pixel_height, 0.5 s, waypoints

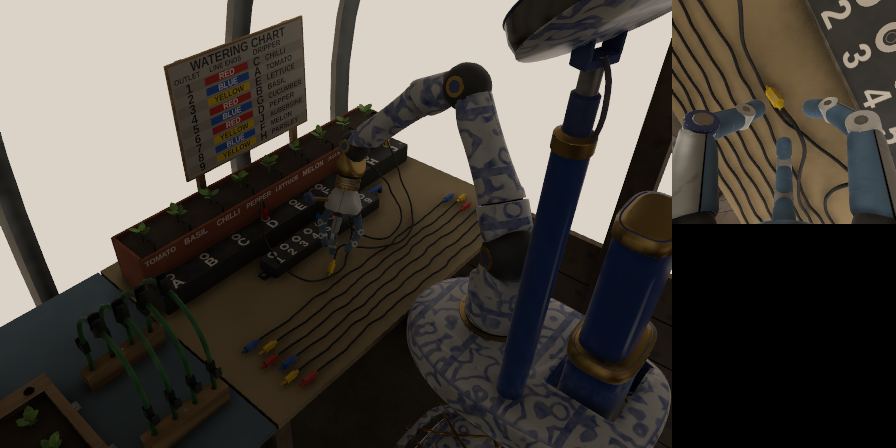R -15 975 1159, -19 91 -36, 22 39 89, 45, tips 0 -30 146, 26 15 147, -27 15 146. Base. Camera 1037, -1 62 79, 100 1 0

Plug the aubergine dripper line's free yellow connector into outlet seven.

R332248062531506479501t500500500i500500500m501500500 B500500500
